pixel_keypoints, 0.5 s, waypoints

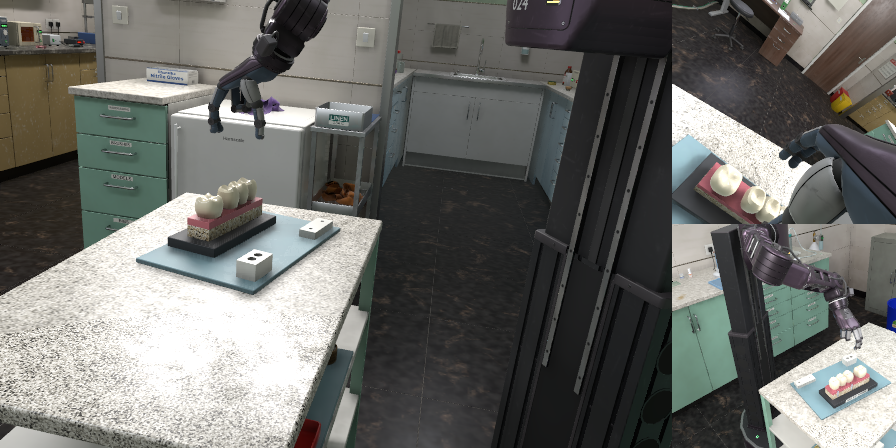R -155 -150 886, -7 95 31, -90 -19 39, 68, tips 12 -1 105, 20 79 105, 5 79 105, -8 34 55, -18 33 50. Base. Camera 360, 8 -94 -32

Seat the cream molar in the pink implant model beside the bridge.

R406231499430355499382345501t500500500i500501500m500501500r500500500l500500500 B500500500
